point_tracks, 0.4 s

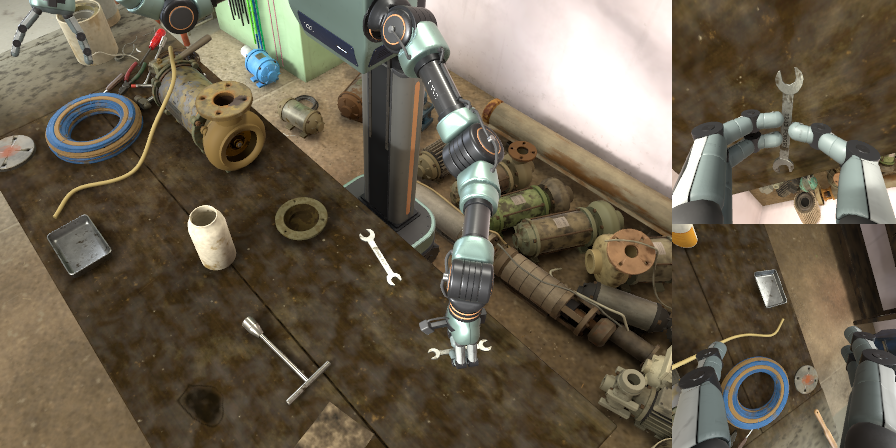R -640 -385 1254, -16 94 31, -87 2 -49, 126, tips 0 -75 146, 12 74 147, -12 74 147. L 245 258 1123, 6 68 73, -15 -71 68, 5, tips 0 13 130, 12 -9 130, -12 -9 131. Camera 1106, -5 -61 -79
0: (51.5, -3.9, 1.216)
1: (87.0, 56.8, 1.290)
2: (14.4, 48.2, 1.218)
3: (0.000, -0.075, 0.146)
4: (0.012, 0.074, 0.147)
5: (-0.012, 0.074, 0.147)
10: (462.2, 317.2, 1.036)
11: (454.1, 345.1, 1.131)
12: (457.7, 355.7, 1.115)
13: (0.000, 0.013, 0.130)
14: (0.012, -0.009, 0.130)
15: (-0.012, -0.009, 0.131)

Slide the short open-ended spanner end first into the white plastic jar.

0: (51.6, -3.9, 1.216)
1: (87.0, 56.8, 1.290)
2: (14.4, 48.2, 1.218)
10: (442.4, 286.7, 0.999)
11: (430.7, 319.1, 1.094)
12: (433.4, 327.8, 1.080)
13: (0.000, 0.006, 0.125)
14: (0.012, -0.004, 0.128)
15: (-0.012, -0.004, 0.128)
